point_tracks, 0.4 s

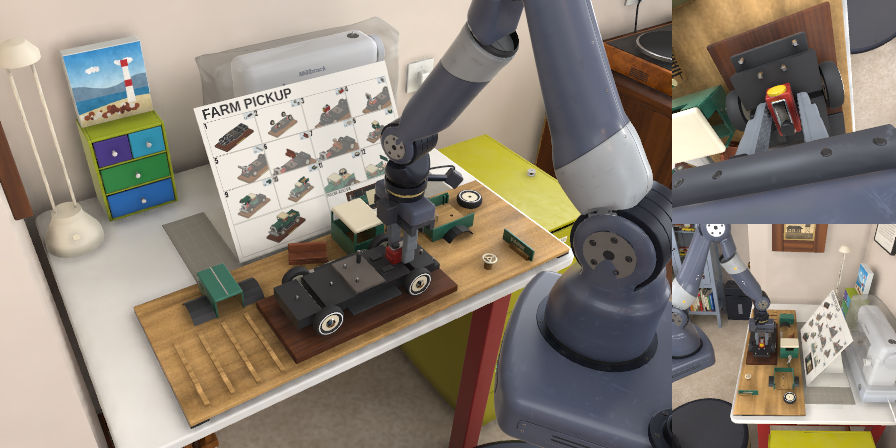R 114 44 1133, 0 79 61, 51 53 -68, 32. Camera 822, 0 -79 -61
0: (404.0, 191.8, 1.060)
1: (391.5, 239.9, 1.151)
2: (408.4, 256.1, 1.116)

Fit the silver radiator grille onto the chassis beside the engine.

0: (404.5, 177.1, 1.043)
1: (387.5, 223.2, 1.143)
2: (413.6, 247.3, 1.090)
